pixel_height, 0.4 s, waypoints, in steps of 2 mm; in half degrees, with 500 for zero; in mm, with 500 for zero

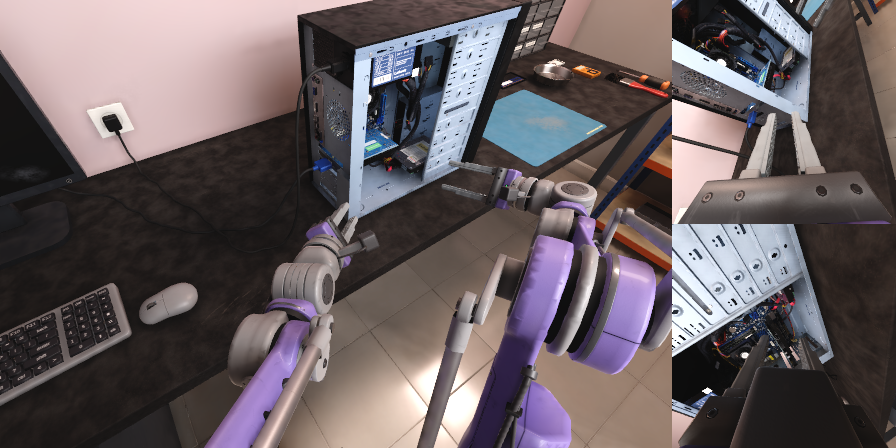R 266 490 600, -71 25 66, -24 79 -56, 44. L 24 474 460, 29 32 90, 52 74 -43, 22. Camera 1474, 0 74 68, 100 0 0

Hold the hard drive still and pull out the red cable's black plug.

R439176473529497476500 L382195475523508544500
